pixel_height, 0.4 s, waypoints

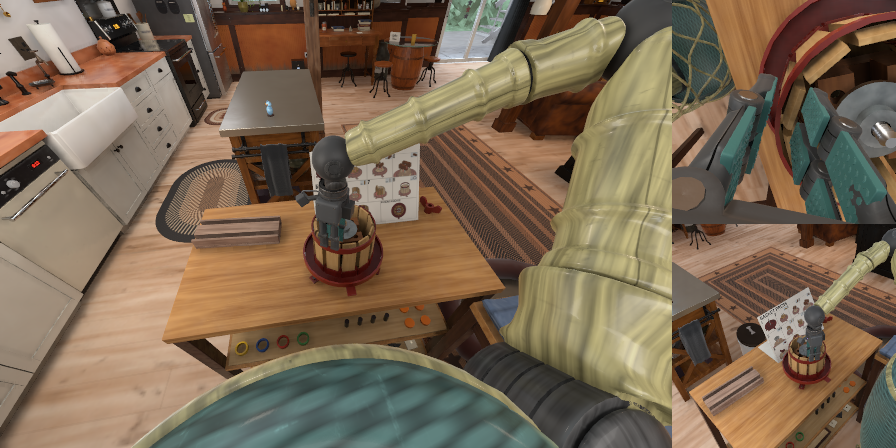R -10 481 408, -2 100 -5, 36 5 93, 24. Base. Camera 705, 0 72 69, 100 0 0

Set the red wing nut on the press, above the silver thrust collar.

R331234237501500500500 B500500500
